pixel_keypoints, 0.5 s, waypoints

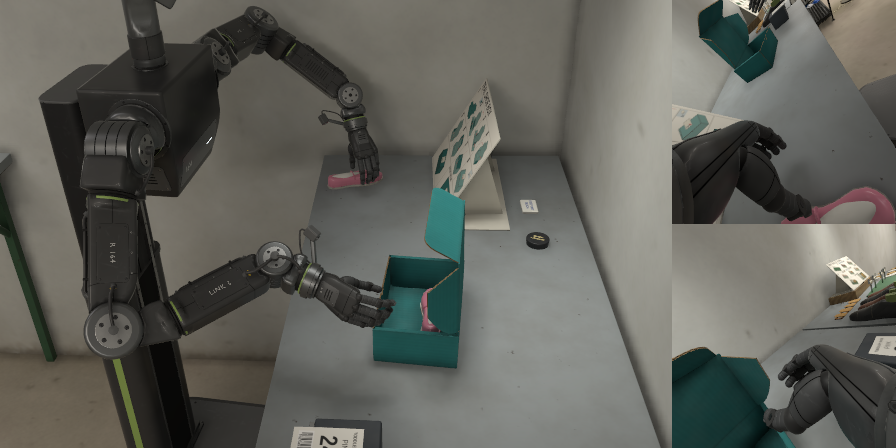R 83 130 1318, 87 12 48, 37 48 -79, 38, tips 13 14 104, 18 65 106, 3 65 106, -10 65 102, -23 67 92. L 60 -136 1963, 0 78 62, -38 -58 72, 66, tips 13 0 105, 18 -78 105, 4 -79 105, -11 -79 102, -23 -80 90. Base. Camera 990, -5 -85 -53

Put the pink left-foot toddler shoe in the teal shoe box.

R487599500537593501553623498t500500500i500500500r500501500l501501500 L510347533507396530516418523t500500500i500501500m500501500r500501500l500501501 B500500500
